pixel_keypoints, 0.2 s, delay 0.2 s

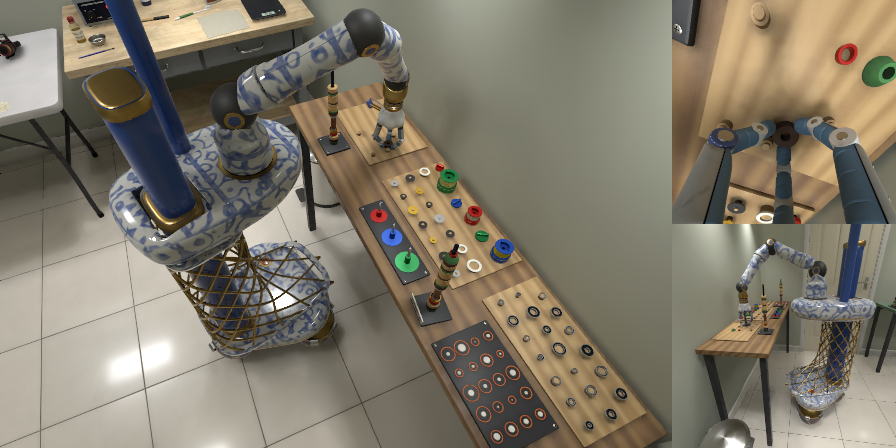R 178 -279 1389, 0 59 81, 95 -26 19, 27, tips 0 -20 147, 19 11 148, -19 11 147. Base. Camera 1760, -1 -59 -81

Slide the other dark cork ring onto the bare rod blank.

R554334498546377500555375497t500510495i485492492m514492492 B500500500
